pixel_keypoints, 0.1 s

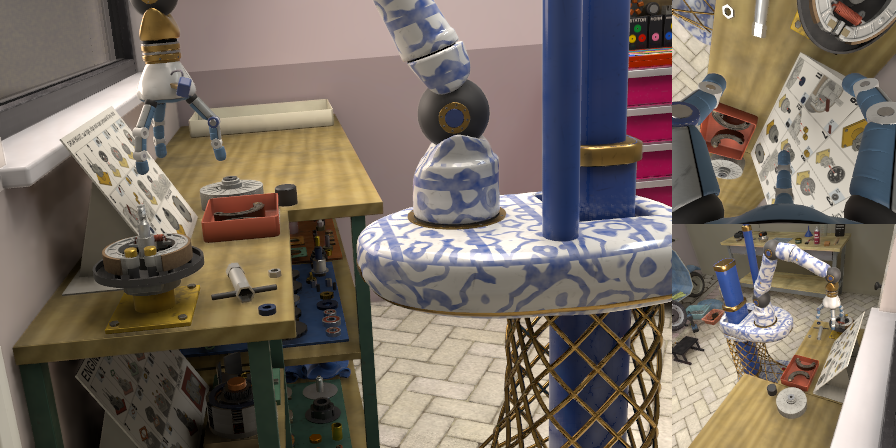R -259 -110 1246, 7 96 28, -100 7 2, 130, tips 0 -73 147, 63 36 147, -63 37 147. Camera 1225, -7 -96 -28

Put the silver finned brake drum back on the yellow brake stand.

R339285552395388546303396557t500491500i508505500m492504500
